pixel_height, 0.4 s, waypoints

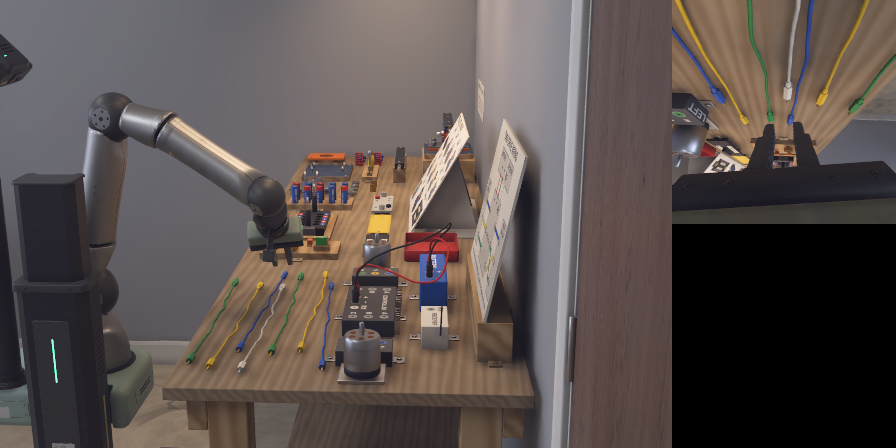R -127 595 1931, 8 77 63, -100 9 2, 21. Base. Camera 670, 0 26 97, 100 2 0

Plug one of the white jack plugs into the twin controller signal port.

R280268052512509509500 B500500500
